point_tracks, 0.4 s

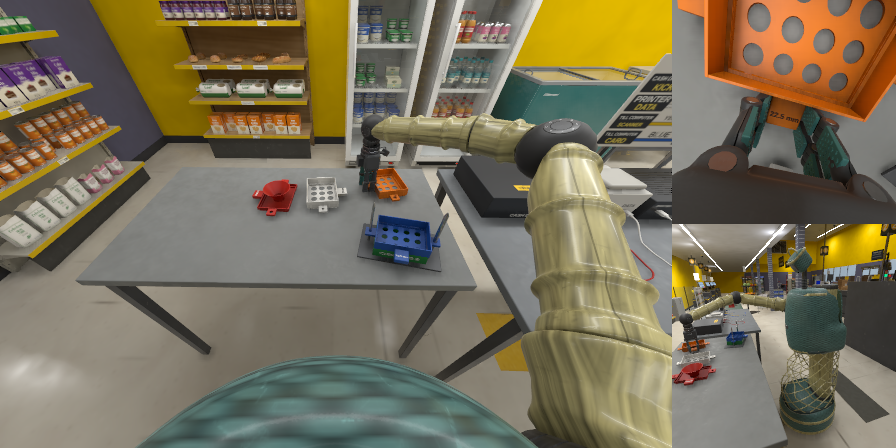R 128 -166 933, 0 71 71, 19 69 -69, 39. Base. Head -1 45. Camera 568, 0 -71 -71
0: (369.0, 156.7, 0.849)
1: (363.8, 179.1, 0.954)
2: (367.9, 187.3, 0.913)
base: (0.000, 0.000, 0.000)
head: (-0.009, 0.784)

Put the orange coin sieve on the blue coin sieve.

0: (369.3, 155.9, 0.846)
1: (364.4, 179.1, 0.948)
2: (367.8, 185.9, 0.913)
head: (-0.007, 0.784)
